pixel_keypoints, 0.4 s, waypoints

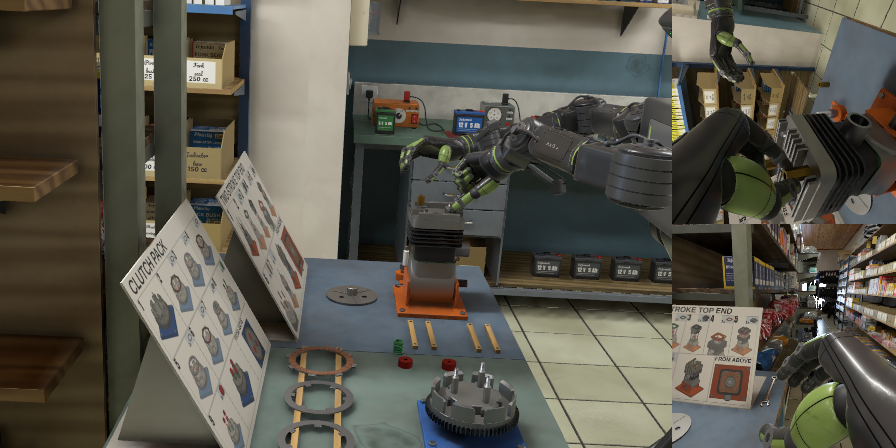R 195 -125 1948, -51 74 -43, -83 -56 3, 47, tips 15 16 124, 21 78 126, 4 78 126, -13 78 122, -28 80 109. L 236 -37 1612, -70 66 26, -11 26 -96, 0, tips 16 -37 124, 16 -58 125, 6 -44 66, -10 -40 58, -21 -40 53. Base. Camera 611, 5 -96 -27

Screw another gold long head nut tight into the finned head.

R604367500593433500568407500t500500500i500500500m500500500r500500500l500500500 L664410492618472500619469500t505461477i509539476m500499497r500499499l500499498 B500500500
